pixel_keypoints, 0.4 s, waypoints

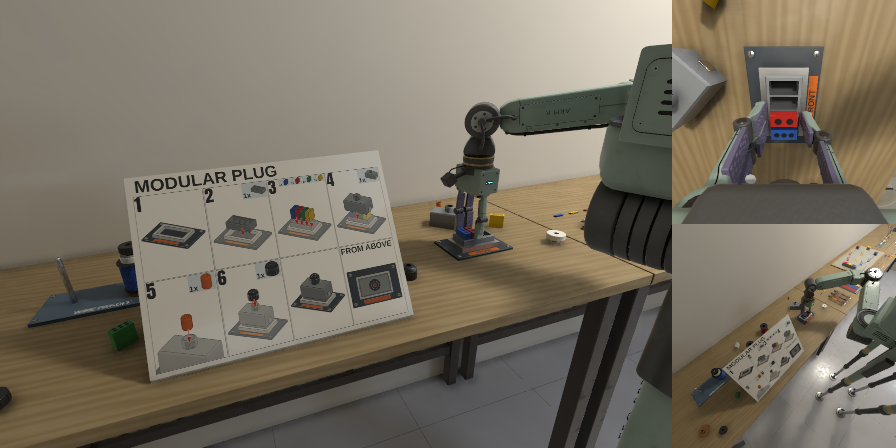R 318 9 824, 5 92 38, 30 35 -89, 43. Base. Camera 390, -5 -92 -38

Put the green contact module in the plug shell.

R633400482622469488636485477 B500500500
